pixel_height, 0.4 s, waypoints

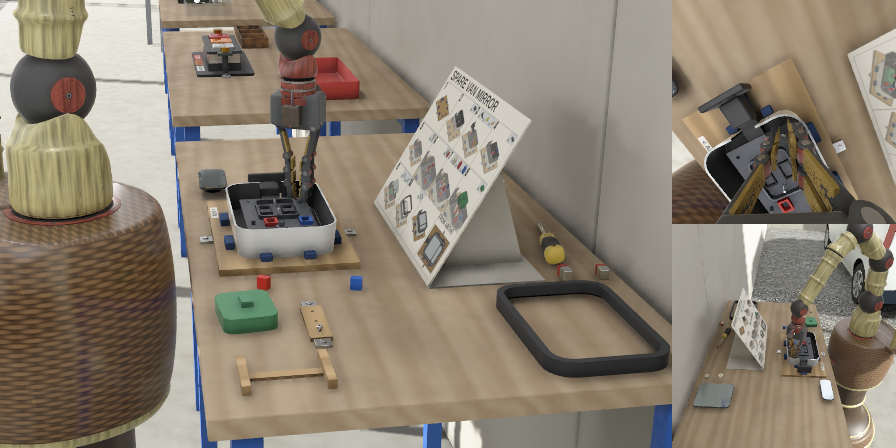R -65 599 1893, 0 100 0, 96 0 -27, 13. Base. Camera 658, 0 33 94, 100 -1 0

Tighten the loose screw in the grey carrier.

R294187060500394500500 B500500500
